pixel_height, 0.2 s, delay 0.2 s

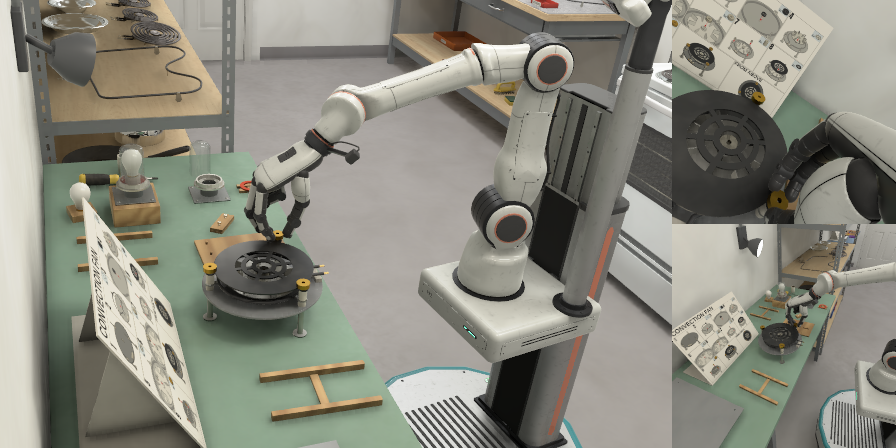R -58 785 1381, 0 100 -2, -96 0 -26, 16, tips 21 48 176, 34 86 177, 8 85 177, -15 61 79, -31 60 72. Base. Camera 919, 4 48 88, 100 -8 0

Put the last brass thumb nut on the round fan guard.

R278229133500500500509t500494500i500506500m500506500r500500500l500499501 B500500500
